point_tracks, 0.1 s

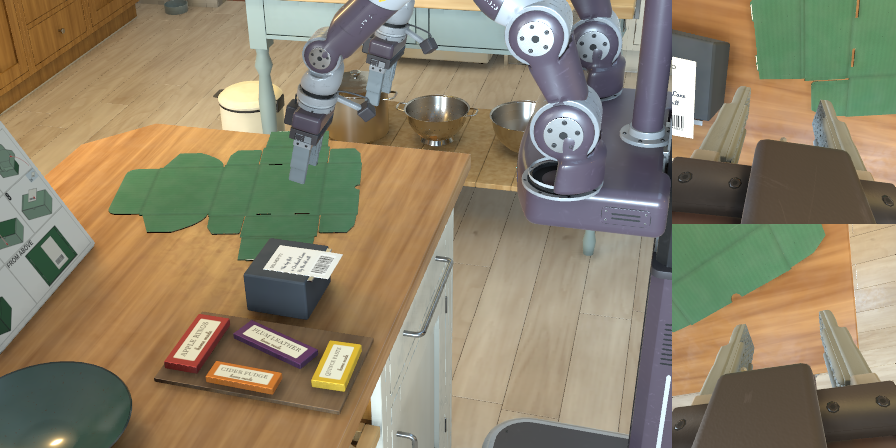R 86 -266 2019, -15 83 53, 36 -45 81, 62. L -56 -101 1758, -18 81 56, 29 -50 82, 59. Base. Camera 983, -5 -86 -51
0: (388.3, 35.5, 1.955)
1: (370.7, 98.3, 1.986)
2: (384.1, 84.1, 2.052)
10: (314.4, 105.2, 1.691)
11: (310.1, 155.0, 1.790)
12: (296.0, 175.6, 1.725)
base: (0.000, 0.000, 0.000)

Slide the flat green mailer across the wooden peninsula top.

0: (367.8, 45.1, 1.992)
1: (345.2, 103.2, 2.028)
2: (357.2, 91.3, 2.087)
10: (303.2, 121.8, 1.709)
11: (290.9, 168.9, 1.805)
12: (278.7, 186.8, 1.749)
